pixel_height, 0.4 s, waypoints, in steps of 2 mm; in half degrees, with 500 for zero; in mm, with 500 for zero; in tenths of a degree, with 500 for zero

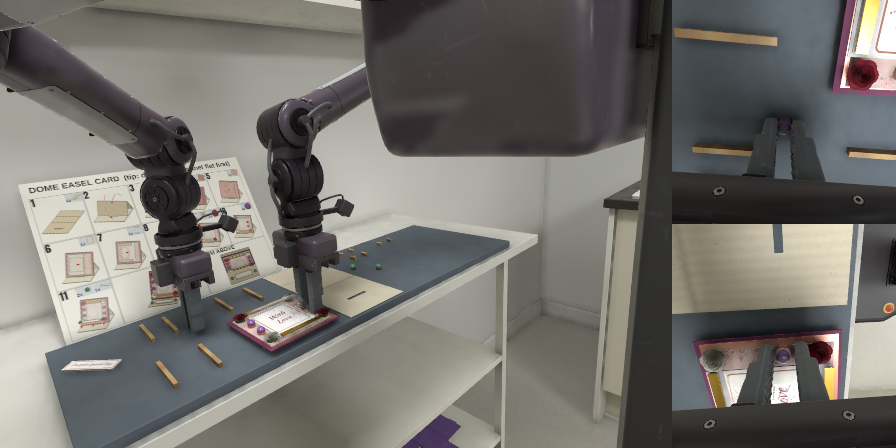R -66 281 612, 0 100 1, 68 0 -74, 18. L -254 289 595, 0 100 0, 65 0 -76, 11. Base. Camera 1221, -2 24 97, 100 8 0

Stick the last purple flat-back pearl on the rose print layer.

R311282487500500500500 L199302481500500500498 B500500500
